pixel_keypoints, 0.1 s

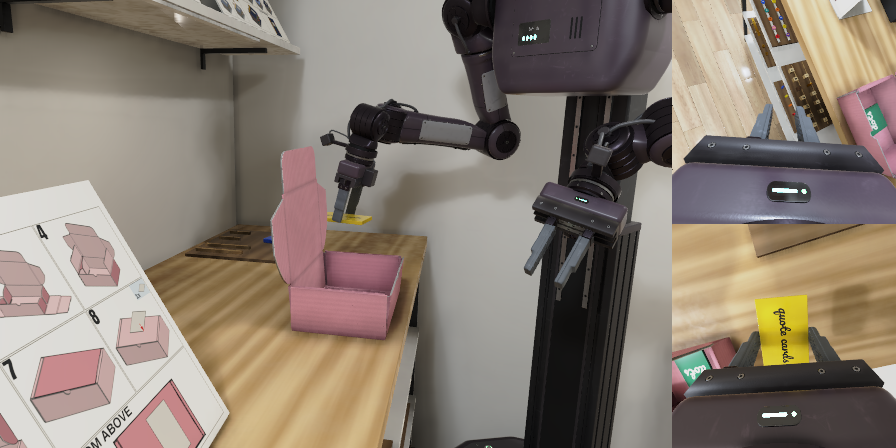R 19 -24 1161, -25 92 29, 38 -18 91, 69. L 288 65 711, -54 82 -19, -74 -36 57, 32. Base. Camera 1137, 2 -98 -20

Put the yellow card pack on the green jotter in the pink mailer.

R543405478524488481534479475 L747464500
